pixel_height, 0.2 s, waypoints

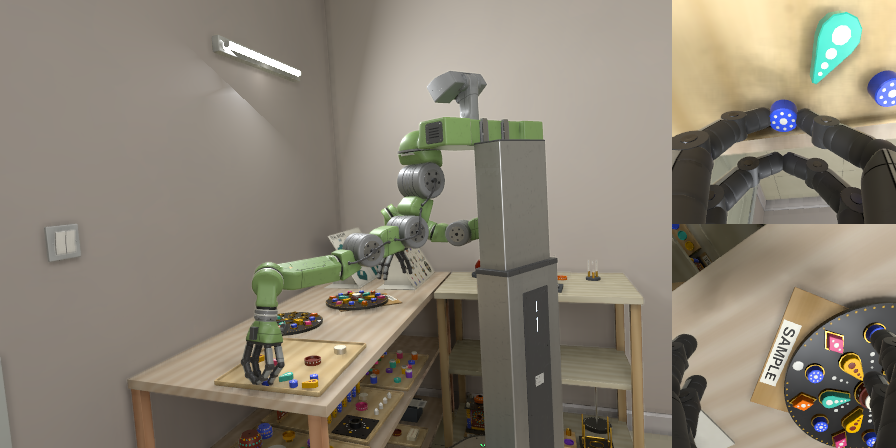R 225 378 1966, 0 100 0, -80 0 -60, 126, tips 18 -74 147, 18 74 147, -18 74 147, -18 -74 147. L -225 469 1153, -13 97 -19, 83 0 -55, 16, tips 18 15 146, 18 -17 146, -18 -6 142, -18 5 141. Base. Camera 497, -1 7 100, 100 7 0

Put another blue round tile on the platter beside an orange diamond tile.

R394273118500500500500 L261365055500500500486t500491497i500514495m500500501r500500501 B501500500
